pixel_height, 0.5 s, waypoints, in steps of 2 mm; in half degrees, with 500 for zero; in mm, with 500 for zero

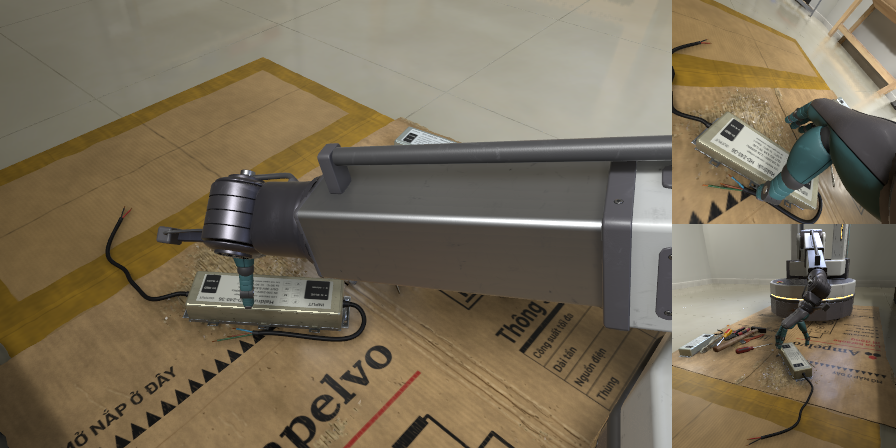R -114 561 510, -5 100 0, 8 0 100, 93, tips 15 -10 122, 21 104 119, 4 105 123, -12 105 119, -29 102 98. Camera 655, 0 68 73, 100 0 0

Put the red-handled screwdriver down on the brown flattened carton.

R258281032500500500491t500511501i500495502m500495500r500493500l500495502
